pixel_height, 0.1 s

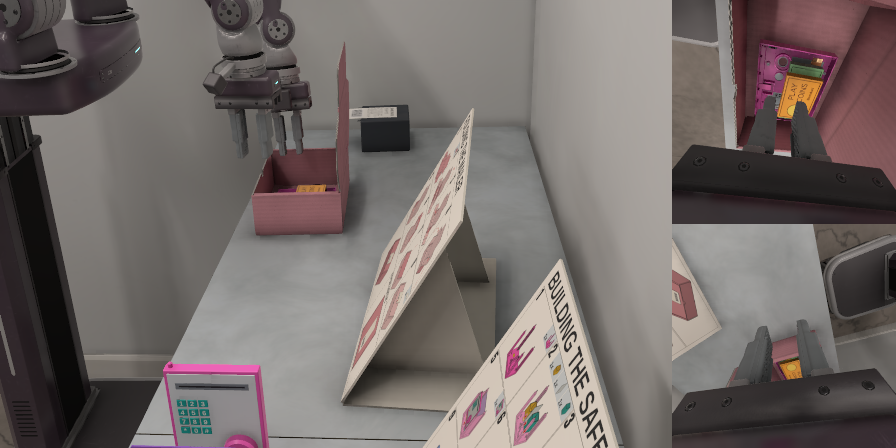R -155 452 1283, 2 100 0, -97 2 24, 30. L -116 544 1538, 6 98 -18, 100 -7 -5, 21. Base. Camera 666, -2 42 91, 100 5 0

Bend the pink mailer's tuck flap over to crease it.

R261125244500500495500 L275145121505499493479
